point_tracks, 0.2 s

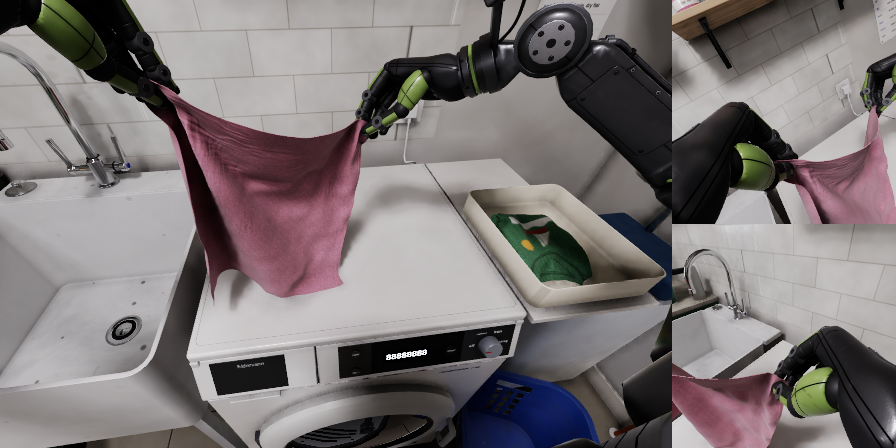R 45 -141 424, -64 68 36, -48 -72 51, 0, tips 15 44 122, 21 55 125, 4 54 124, -12 51 122, -28 53 109. L -168 -130 277, 32 37 87, -11 93 -36, 0, tips 10 -41 124, 21 -49 125, 4 -51 127, -13 -47 122, -28 -49 110. Base. Head -18 42. Camera 1318, 0 -74 -67
0: (428.2, 52.7, 0.381)
1: (369.8, 129.8, 0.419)
2: (362.5, 122.3, 0.429)
3: (0.015, 0.044, 0.122)
4: (0.021, 0.055, 0.125)
5: (0.004, 0.054, 0.124)
6: (-0.012, 0.051, 0.122)
7: (-0.028, 0.053, 0.109)
10: (-12.5, -70.5, 0.173)
11: (155.6, 95.1, 0.274)
12: (162.3, 79.1, 0.281)
13: (0.010, -0.041, 0.124)
14: (0.021, -0.049, 0.125)
15: (0.004, -0.051, 0.127)
16: (-0.013, -0.047, 0.122)
17: (-0.028, -0.049, 0.110)
base: (0.000, 0.000, 0.000)
head: (-0.315, 0.732)

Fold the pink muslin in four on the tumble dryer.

0: (428.2, 52.6, 0.381)
1: (369.8, 129.8, 0.419)
2: (362.5, 122.3, 0.429)
3: (0.016, 0.051, 0.120)
4: (0.020, 0.048, 0.122)
5: (0.004, 0.052, 0.123)
10: (-12.5, -70.3, 0.173)
11: (155.6, 95.2, 0.274)
12: (162.4, 79.2, 0.281)
13: (0.016, -0.058, 0.118)
14: (0.021, -0.041, 0.122)
15: (0.005, -0.044, 0.123)
